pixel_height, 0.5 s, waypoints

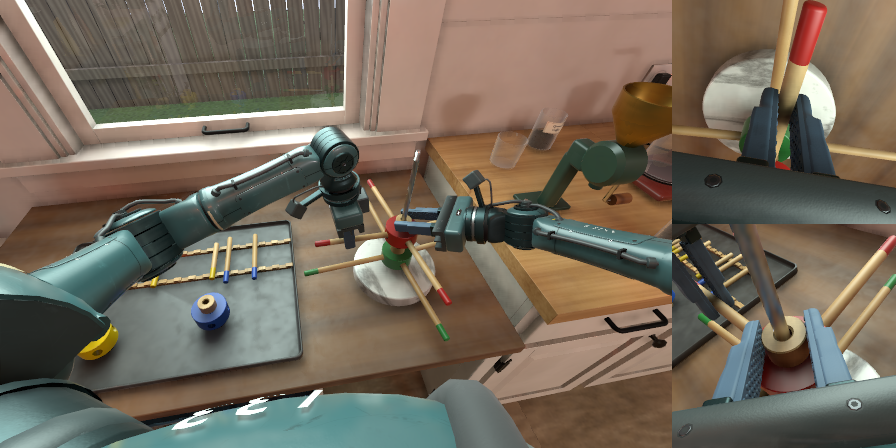R 138 435 448, -83 35 43, 46 0 89, 30. L 26 464 421, 14 99 4, -22 -1 98, 11. Base. Head 21 45. Camera 610, 0 71 71, 100 0 0

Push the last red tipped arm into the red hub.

R400222166499499499490 L353241147501486497489 B500500500 E499500
